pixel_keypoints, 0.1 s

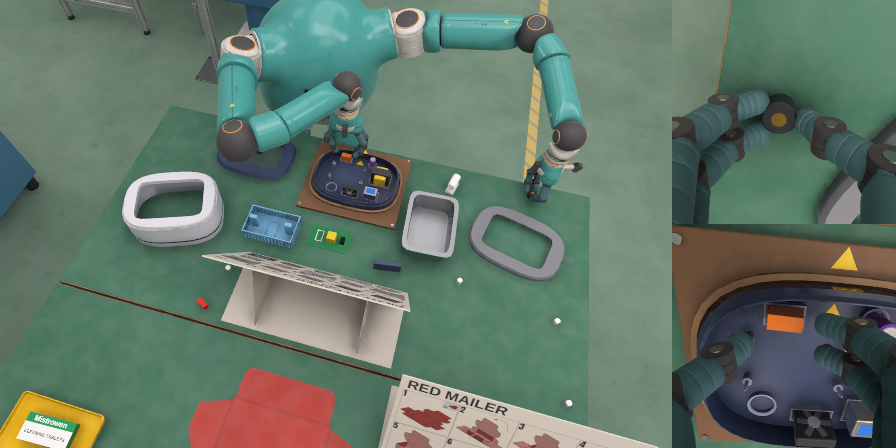R 29 -210 1333, 1 51 86, 99 11 -7, 40, tips 0 -29 146, 12 28 147, -12 28 147. L 549 -85 1316, -2 52 85, -2 85 -52, 14, tips 0 15 145, 12 -18 146, -12 -15 147. Base. Camera 1100, 0 -52 -86

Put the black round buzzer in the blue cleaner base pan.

R507340486495380490518390483t500498500i500501500m500502500 L713409492697454495695444489t500492497i500506498m500506498 B500500500
